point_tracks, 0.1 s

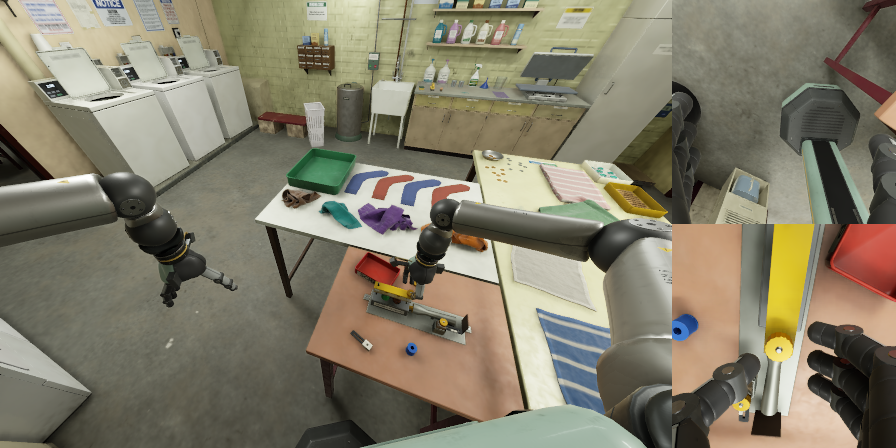R 255 210 738, 0 73 69, 13 -68 72, 35, tips 0 -27 145, 23 26 146, 0 25 146, -23 25 147. L -351 174 588, 0 73 68, 99 -11 12, 126, tips 0 76 145, 23 -74 147, 0 -74 147, -23 -74 147. Base. Camera 1662, 0 -73 -69
0: (422.1, 265.0, 0.656)
1: (413.3, 294.4, 0.718)
2: (411.3, 279.6, 0.758)
3: (0.000, -0.027, 0.145)
4: (0.023, 0.026, 0.146)
5: (0.000, 0.025, 0.146)
6: (-0.023, 0.025, 0.147)
10: (179.5, 261.2, 0.506)
11: (230.2, 285.2, 0.597)
12: (171.4, 293.3, 0.580)
13: (0.000, 0.076, 0.145)
14: (0.023, -0.074, 0.147)
15: (0.000, -0.074, 0.147)
16: (-0.023, -0.074, 0.147)
base: (0.000, 0.000, 0.000)

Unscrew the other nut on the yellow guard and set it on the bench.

0: (420.1, 268.9, 0.666)
1: (411.4, 297.6, 0.728)
2: (409.9, 282.7, 0.768)
3: (0.000, -0.028, 0.145)
5: (0.000, 0.026, 0.146)
6: (-0.023, 0.026, 0.147)
10: (179.5, 261.1, 0.507)
11: (230.2, 285.1, 0.597)
12: (171.5, 293.2, 0.580)
